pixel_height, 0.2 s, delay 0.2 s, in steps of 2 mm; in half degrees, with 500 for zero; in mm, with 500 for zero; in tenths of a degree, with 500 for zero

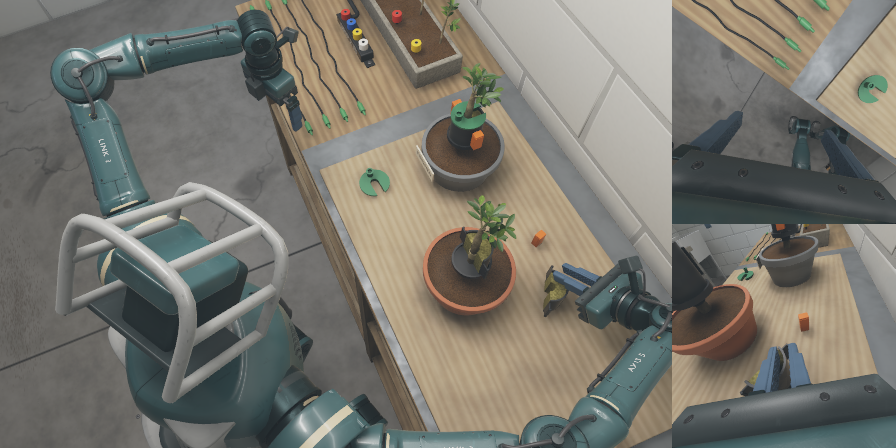R 340 1002 400, -52 53 67, 79 0 61, 14. L -203 909 754, 0 100 0, 69 0 -72, 110. Base. Camera 1922, -8 88 46, 100 9 0

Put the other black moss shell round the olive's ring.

R564273460500500500486 L277108506 B500500500
